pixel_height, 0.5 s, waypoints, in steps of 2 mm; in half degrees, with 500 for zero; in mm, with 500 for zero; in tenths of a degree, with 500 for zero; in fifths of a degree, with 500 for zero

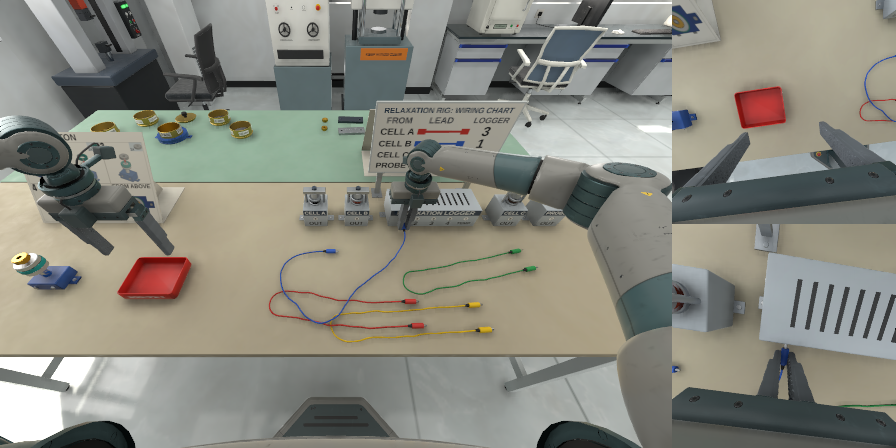R 222 621 535, 0 100 0, 100 0 0, 12. L -448 462 330, 0 100 0, 100 0 0, 128. Base. Head 0 49. Camera 1489, 0 75 66, 100 0 0

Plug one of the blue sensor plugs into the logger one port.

R402221434500500500488 L136247513 B500500500
